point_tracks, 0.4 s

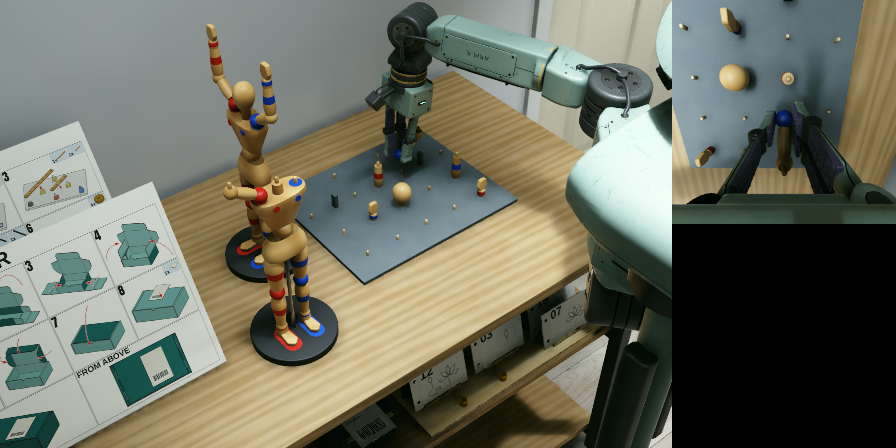R 120 -139 1637, -4 78 62, -58 -53 62, 20. Base. Camera 1058, -5 -75 -66
0: (405.7, 91.6, 1.562)
1: (406.7, 153.3, 1.625)
2: (393.2, 143.1, 1.650)
base: (0.000, 0.000, 0.000)

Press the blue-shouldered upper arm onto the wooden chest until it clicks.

0: (393.8, 73.7, 1.470)
1: (391.9, 137.0, 1.539)
2: (384.6, 131.6, 1.551)
